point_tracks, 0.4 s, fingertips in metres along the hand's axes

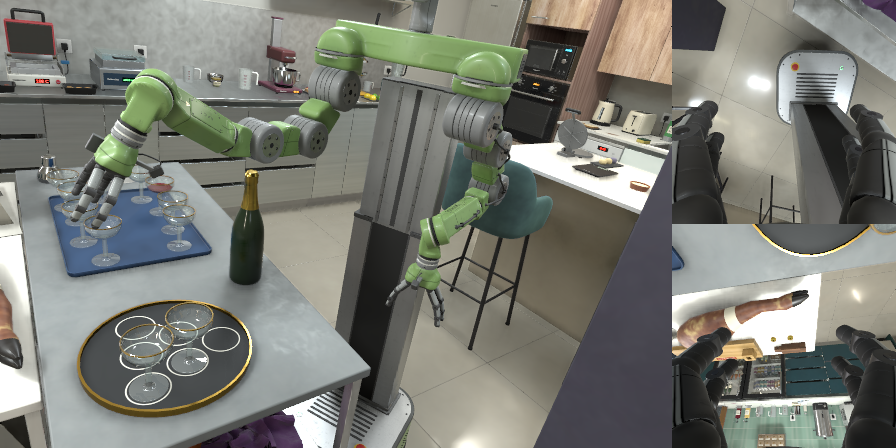R -484 -37 891, -56 82 13, 44 43 -79, 105, tips 19 -60 147, 18 60 147, -18 60 147, -18 -60 147. L 227 246 1320, -14 90 42, -86 -32 40, 126, tips 18 74 147, 18 -74 147, -18 -74 147, -18 74 147. Base. Camera 744, 14 -90 -42
0: (116.7, 152.6, 0.875)
1: (85.5, 192.1, 0.940)
2: (86.3, 217.7, 0.842)
3 thumb: (0.019, -0.060, 0.147)
4 index: (0.018, 0.060, 0.147)
5 middle: (-0.018, 0.060, 0.147)
6 ring: (-0.018, -0.060, 0.147)
10: (423.1, 272.9, 1.269)
11: (390.8, 298.7, 1.348)
12: (438.1, 318.5, 1.291)
13 thumb: (0.018, 0.074, 0.147)
14 index: (0.018, -0.074, 0.147)
15 middle: (-0.018, -0.074, 0.147)
16 ring: (-0.018, 0.074, 0.147)
base: (0.000, 0.000, 0.000)

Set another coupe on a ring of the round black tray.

0: (98.5, 137.9, 0.937)
1: (75.2, 174.4, 1.012)
2: (64.6, 196.5, 0.907)
3 thumb: (0.019, -0.061, 0.147)
5 middle: (-0.018, 0.061, 0.147)
10: (423.0, 272.8, 1.270)
11: (390.8, 298.7, 1.348)
12: (438.0, 318.5, 1.291)
